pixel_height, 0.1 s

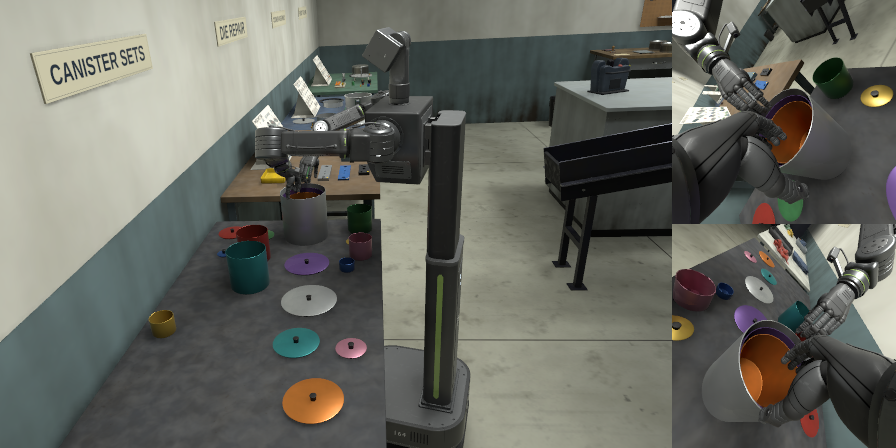R -134 674 1949, -9 100 3, -38 -1 -93, 63, tips 13 2 105, 18 77 106, 3 77 105, -11 77 102, -23 79 90. L -200 674 1791, -10 99 3, -39 -1 -92, 63, tips 13 -2 104, 17 -77 106, 4 -77 105, -11 -77 102, -23 -78 90. Base. Camera 908, -2 41 91, 100 5 0

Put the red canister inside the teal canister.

R311178234500500500499t500500500i500499500m500501500r500500500l500500500 L292192234500500500499t500500500i500500499m500500500r500500500l500500500 B500500500
